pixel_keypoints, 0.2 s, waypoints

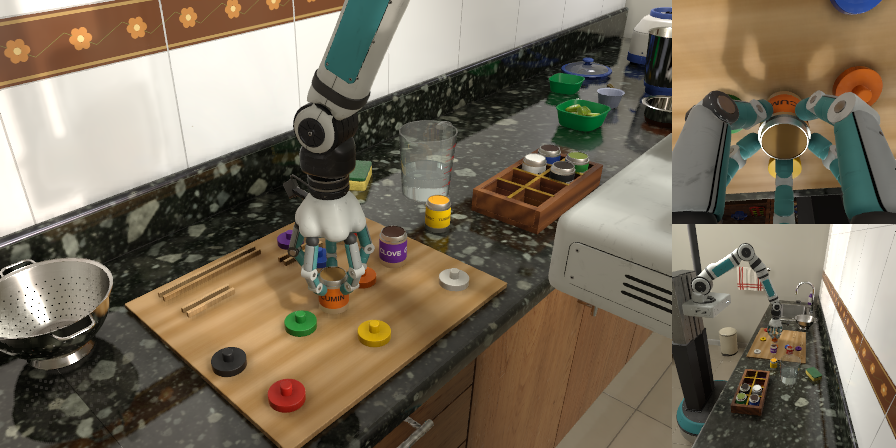R -5 82 944, 3 87 50, 96 11 -25, 45, tips 0 -30 147, 29 -9 147, 18 25 147, -18 25 147, -29 -9 147. Base. Camera 1463, -3 -86 -50

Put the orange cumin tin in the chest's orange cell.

R494462493481560491511567496t500511495i484505493m490486493r509487493l516505493
